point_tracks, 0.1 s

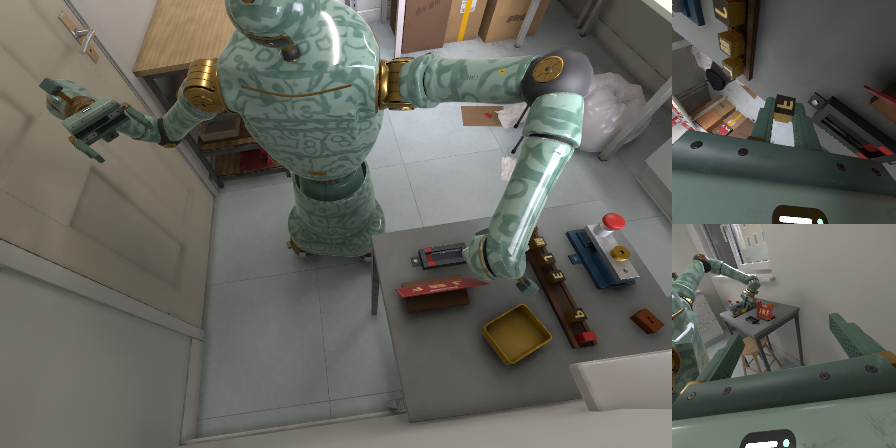R -453 -180 658, 81 51 -30, -59 70 -41, 110. L 355 49 707, 41 -2 91, -81 46 38, 23. Base. Camera 732, -9 -50 -86
0: (89.7, 115.6, 0.694)
1: (147.5, 121.1, 0.684)
2: (94.1, 156.9, 0.631)
10: (493.4, 249.7, 0.598)
11: (481.2, 248.4, 0.715)
12: (500.1, 240.3, 0.699)
base: (0.000, 0.000, 0.000)

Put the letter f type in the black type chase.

0: (89.6, 115.7, 0.694)
1: (147.4, 121.2, 0.685)
2: (93.9, 156.9, 0.631)
10: (476.4, 245.3, 0.594)
11: (477.0, 247.9, 0.703)
12: (488.7, 237.8, 0.691)
